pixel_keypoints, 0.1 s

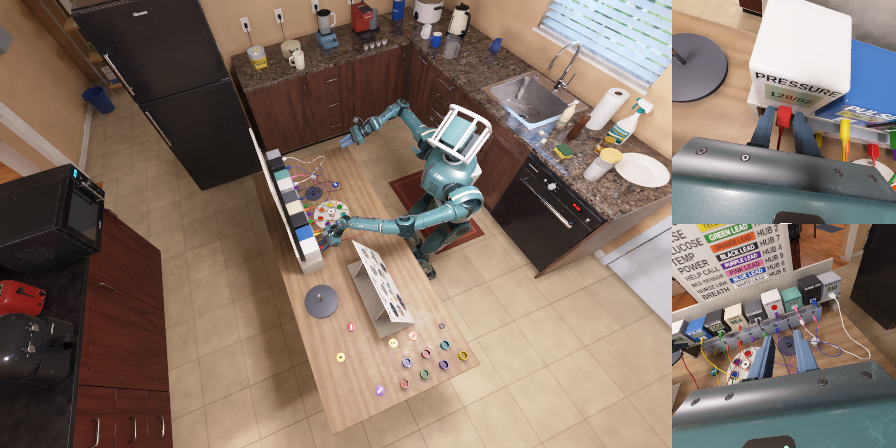R 37 -458 1654, -85 42 31, -21 -82 53, 27. L -76 122 1558, -56 63 54, -37 -78 51, 27. Base. Camera 1508, -8 -53 -84

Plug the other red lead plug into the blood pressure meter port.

R524363500 L497512500484527500487538500 B500500500
